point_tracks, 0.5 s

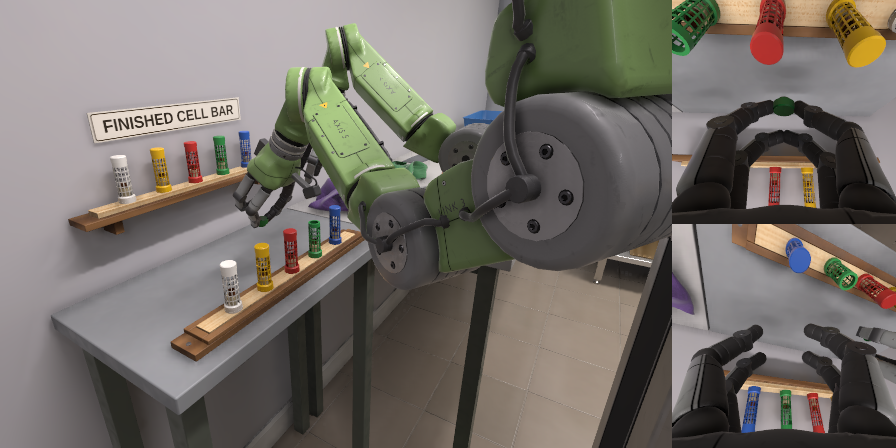R -66 -114 849, -32 85 41, -20 36 -91, 45, tips 19 -31 147, 18 30 146, -18 30 147, -18 -30 147. L -150 -22 740, -45 67 59, -54 32 -78, 17, tips 19 16 145, 18 -17 146, -18 -4 141, -18 5 141. Base. Camera 1191, -1 -92 -38
0: (321.5, 115.7, 0.799)
1: (308.0, 166.2, 0.878)
2: (299.8, 173.6, 0.819)
3: (0.019, -0.031, 0.147)
4: (0.018, 0.030, 0.146)
5: (-0.018, 0.030, 0.147)
6: (-0.018, -0.030, 0.147)
10: (277.8, 162.1, 0.669)
11: (247.4, 214.3, 0.725)
12: (261.3, 208.4, 0.754)
13: (0.019, 0.016, 0.145)
14: (0.018, -0.017, 0.146)
15: (-0.018, -0.004, 0.141)
16: (-0.018, 0.005, 0.141)
base: (0.000, 0.000, 0.000)

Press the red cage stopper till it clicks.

0: (329.6, 111.5, 0.860)
1: (313.8, 159.3, 0.935)
2: (310.8, 166.2, 0.875)
3: (0.019, -0.030, 0.146)
4: (0.018, 0.031, 0.146)
6: (-0.018, -0.031, 0.147)
10: (331.2, 156.1, 0.709)
11: (301.0, 204.9, 0.772)
12: (307.8, 201.6, 0.789)
13: (0.019, -0.021, 0.121)
14: (0.018, 0.035, 0.106)
15: (-0.018, 0.033, 0.110)
16: (-0.018, -0.033, 0.109)
